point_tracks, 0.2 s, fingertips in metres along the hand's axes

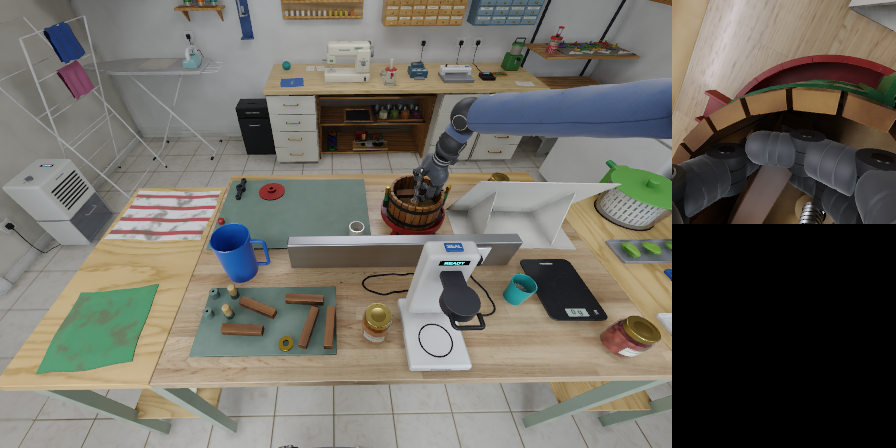R 318 -121 1058, -8 46 89, 39 83 -39, 2, tips 0 -25 177, 15 -14 155, -15 13 180. Base. Head 0 46. Camera 806, 0 -69 -72
0: (432.8, 170.7, 0.952)
1: (418.8, 188.3, 1.063)
2: (421.8, 193.0, 1.054)
3 thumb: (0.000, -0.025, 0.177)
4 index: (0.015, -0.014, 0.155)
5 middle: (-0.015, 0.013, 0.180)
base: (0.000, 0.000, 0.000)
head: (0.000, 0.803)

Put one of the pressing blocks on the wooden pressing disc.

0: (432.8, 170.6, 0.952)
1: (419.0, 188.5, 1.062)
2: (421.7, 192.8, 1.054)
3 thumb: (0.000, -0.024, 0.176)
4 index: (0.015, -0.014, 0.156)
5 middle: (-0.015, 0.023, 0.180)
